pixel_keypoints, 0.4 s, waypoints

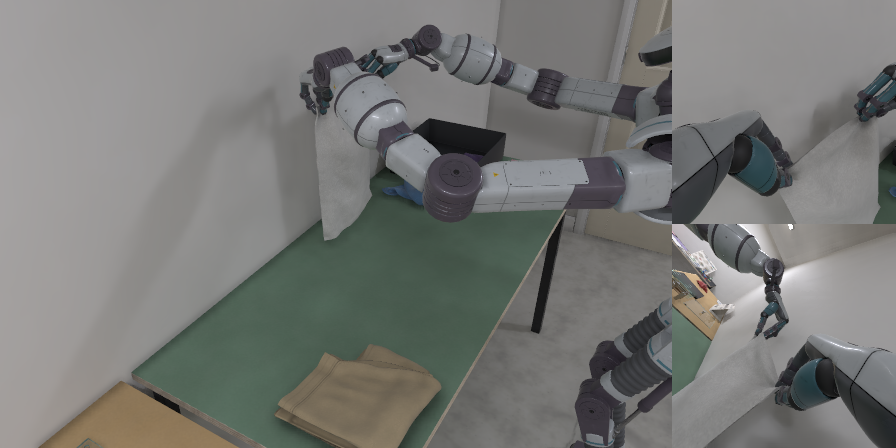R 86 -447 1884, -67 66 35, -57 -16 -80, 0, tips 23 52 154, 30 69 156, 8 63 155. L -46 -340 1702, 8 57 81, 65 59 -48, 0, tips 19 -44 154, 30 -62 155, 4 -59 154. Base. Camera 1905, -2 -85 -52

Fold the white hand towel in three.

R554258504531303507526298503t503540481i499471487m500488493 L482289505489340504483332506t507460482i498525488m503511495 B500500500
